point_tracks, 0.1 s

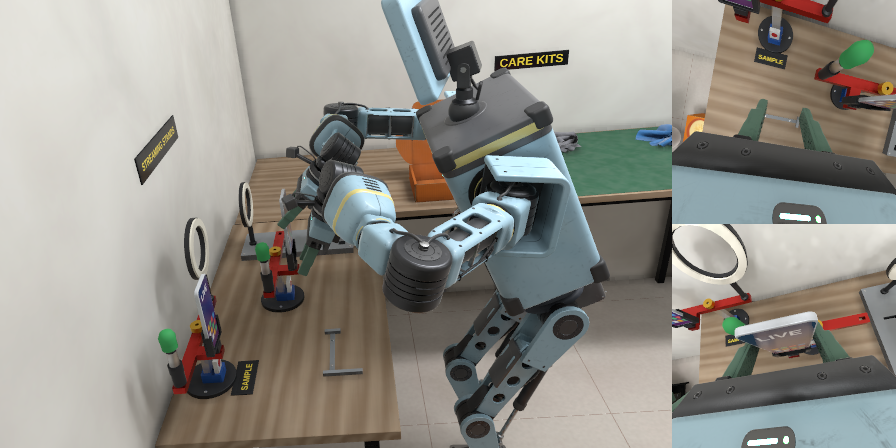R -123 -21 1367, -64 68 37, 0 -47 88, 72. L -67 83 1218, -37 82 44, 0 -47 88, 46. Base. Camera 1703, -9 -88 -47
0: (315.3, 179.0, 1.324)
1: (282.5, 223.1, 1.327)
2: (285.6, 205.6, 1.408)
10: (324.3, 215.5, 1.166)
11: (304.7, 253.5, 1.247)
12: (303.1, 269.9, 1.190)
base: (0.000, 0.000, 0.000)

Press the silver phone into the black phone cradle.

0: (315.2, 180.1, 1.324)
1: (282.4, 223.0, 1.332)
2: (285.2, 207.4, 1.404)
10: (324.2, 215.6, 1.166)
11: (304.6, 253.6, 1.247)
12: (303.0, 269.9, 1.190)
